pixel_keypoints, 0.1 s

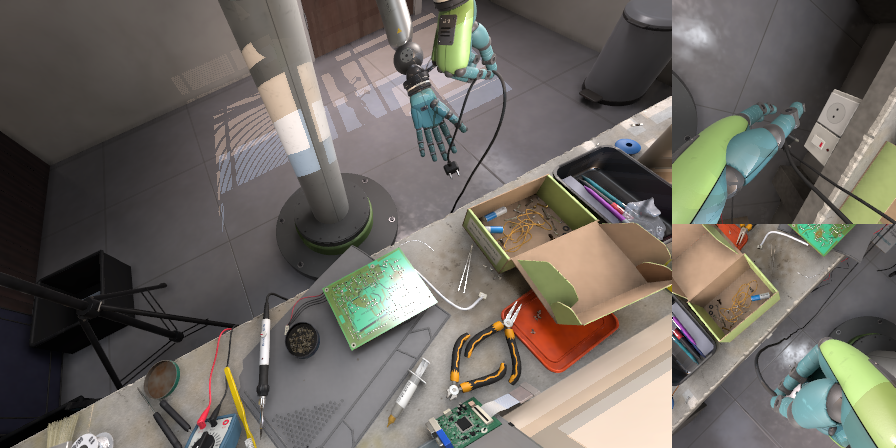R 269 -271 535, 81 10 58, -35 87 34, 0, tips 16 42 124, 17 51 126, 7 45 63, -10 43 56, -22 42 51. L 268 -212 755, 13 88 -45, -46 -35 -82, 37, tips 69 -88 86, 33 -135 105, 5 -144 111, -22 -137 106, -47 -115 92. Camera 1150, -18 -51 -84

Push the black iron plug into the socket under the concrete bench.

R610224500t504531484i506469483m500500500r500499500l500500500 L593321500604361496608382504t500500500i500499500m500500500r500500500l500500500
